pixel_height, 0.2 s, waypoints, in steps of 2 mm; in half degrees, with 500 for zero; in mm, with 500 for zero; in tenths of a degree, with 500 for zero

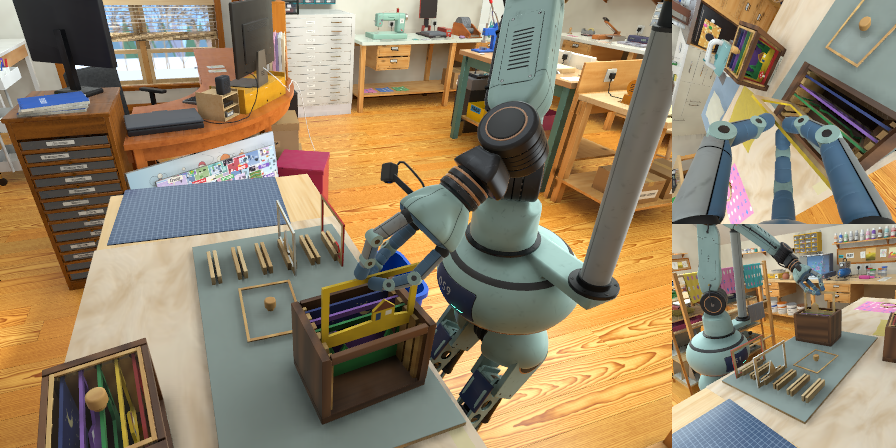R 58 355 453, -68 68 -26, 62 73 30, 8, tips 0 -21 147, 8 2 146, -6 2 146. Base. Camera 1501, 1 52 86, 100 -2 0

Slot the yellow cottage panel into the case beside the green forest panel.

R372293559500500500510t500500500i478499488m521496487 B500500500
